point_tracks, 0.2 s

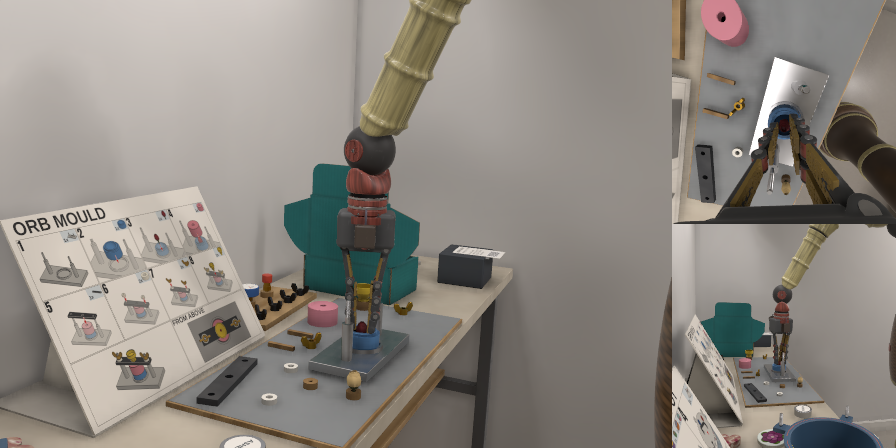R 43 155 1126, -4 98 19, 100 5 -8, 18. Camera 1259, 4 -98 -19
0: (364.4, 245.8, 1.103)
1: (349.7, 315.8, 1.127)
2: (372.8, 317.2, 1.124)

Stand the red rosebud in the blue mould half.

0: (364.6, 245.9, 1.104)
1: (346.1, 315.6, 1.128)
2: (376.4, 317.5, 1.124)
